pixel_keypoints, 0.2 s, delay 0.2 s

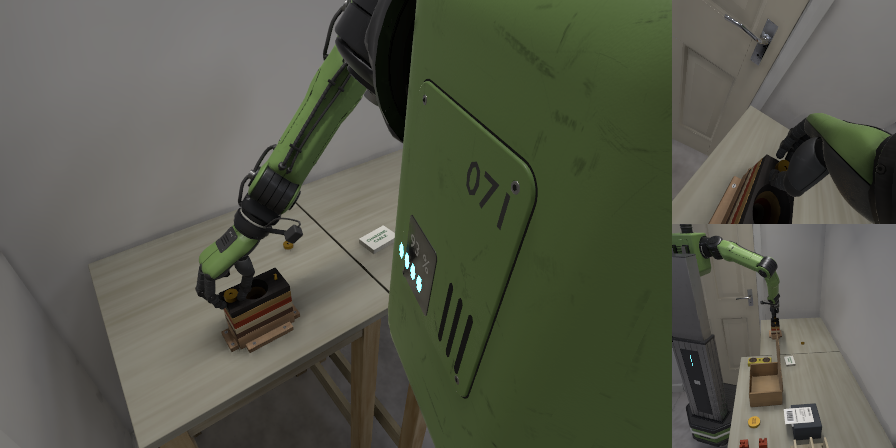R -191 131 747, -3 78 63, -88 28 -38, 20, tips 21 31 123, 24 66 125, 6 67 125, -10 40 65. Base. Camera 686, -2 -78 -62

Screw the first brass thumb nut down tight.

R385532507409596511378612502t488486502i500505500m500505501r500500501 B500500500
